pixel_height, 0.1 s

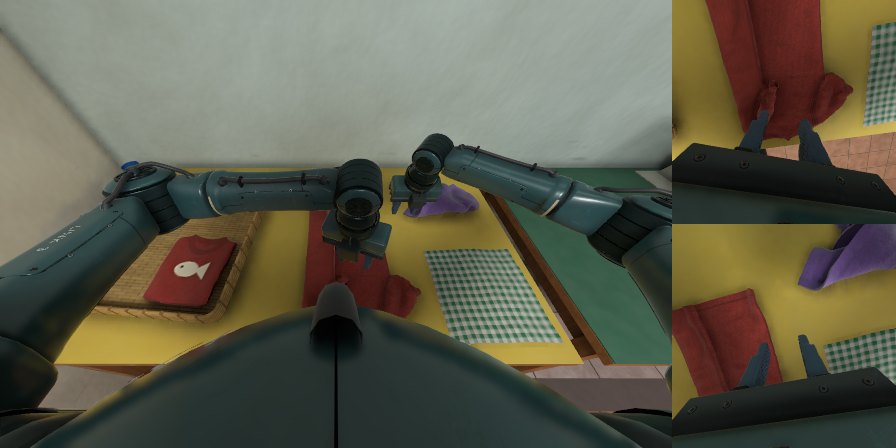R 187 454 434, 0 97 23, 100 0 0, 40. L 39 411 250, 4 100 8, 93 -1 -35, 43. Base. Head 0 50. Camera 588, 0 77 64, 100 0 0

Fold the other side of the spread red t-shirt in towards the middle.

R395208117504500500500 L368271169495506502500 B500500500
